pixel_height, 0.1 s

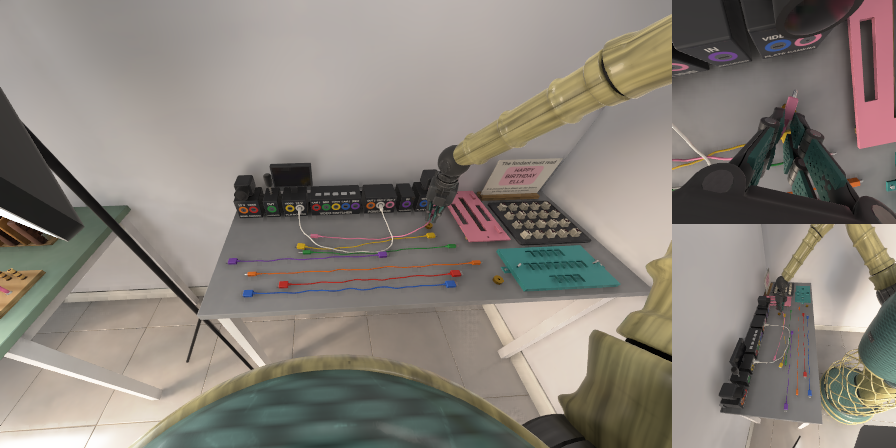R 348 562 613, 5 99 11, 91 0 -42, 11. Base. Camera 645, 0 71 71, 100 0 0

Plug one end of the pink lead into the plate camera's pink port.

R437213082500473500489 B500500500
